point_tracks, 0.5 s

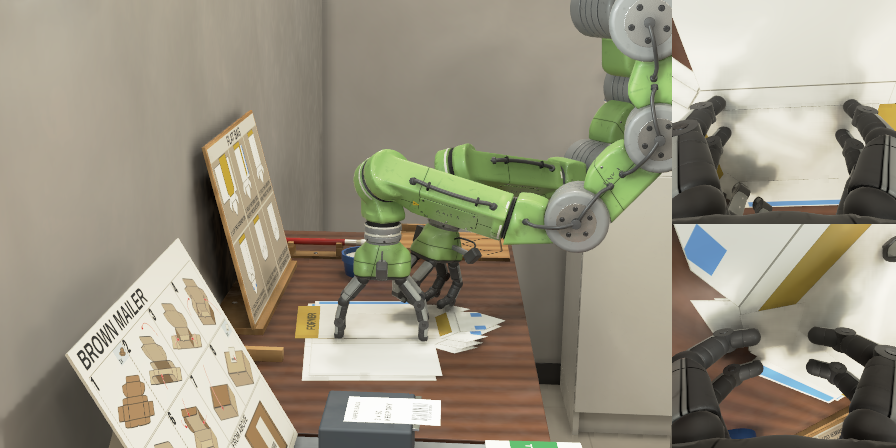R 150 145 1969, -24 95 20, -69 -2 -72, 42, tips 19 -28 130, 18 30 131, -18 30 131, -18 -30 131. L 75 171 1838, 0 97 24, -100 -2 8, 120, tips 18 68 146, 18 -68 147, -18 -68 146, -18 68 147. Base. Camera 617, 0 -97 -24
0: (438.1, 241.0, 1.944)
1: (431.5, 305.0, 1.991)
2: (408.9, 306.1, 1.947)
3: (0.019, -0.028, 0.130)
4: (0.018, 0.030, 0.131)
5: (-0.018, 0.030, 0.131)
6: (-0.018, -0.030, 0.131)
10: (381.6, 257.0, 1.809)
11: (338.2, 326.1, 1.844)
12: (423.5, 328.6, 1.833)
13: (0.018, 0.068, 0.146)
14: (0.018, -0.068, 0.147)
15: (-0.018, -0.068, 0.146)
16: (-0.018, 0.068, 0.147)
base: (0.000, 0.000, 0.000)

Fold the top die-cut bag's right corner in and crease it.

0: (437.8, 246.0, 1.948)
1: (432.0, 309.6, 1.997)
2: (408.1, 311.0, 1.949)
3: (0.018, -0.032, 0.133)
4: (0.018, 0.031, 0.130)
5: (-0.018, 0.030, 0.130)
10: (382.6, 261.2, 1.810)
11: (339.5, 330.6, 1.844)
12: (424.6, 332.8, 1.833)
13: (0.018, 0.068, 0.147)
14: (0.018, -0.068, 0.146)
15: (-0.018, -0.063, 0.149)
16: (-0.018, 0.067, 0.147)
